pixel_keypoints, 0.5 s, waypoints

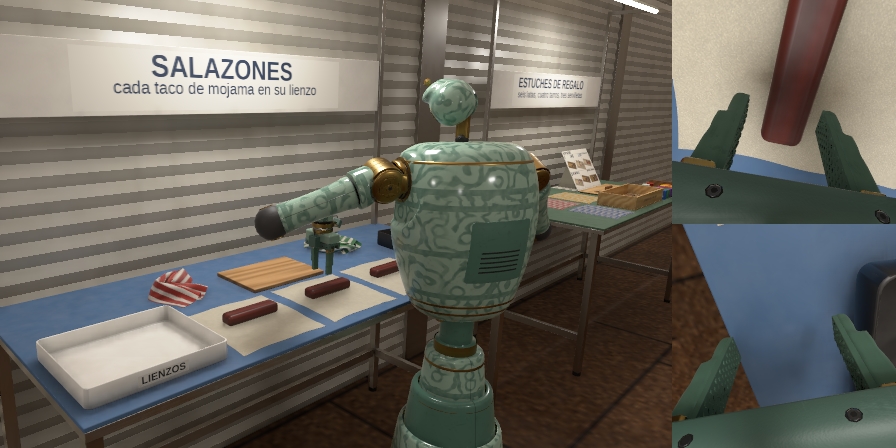R 446 70 2038, -2 97 23, -70 -18 70, 72. L -45 139 1772, -3 97 25, 69 20 -69, 53. Base. Camera 643, 2 -97 -24

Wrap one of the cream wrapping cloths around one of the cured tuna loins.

R623479500 L463502488469561490455554486
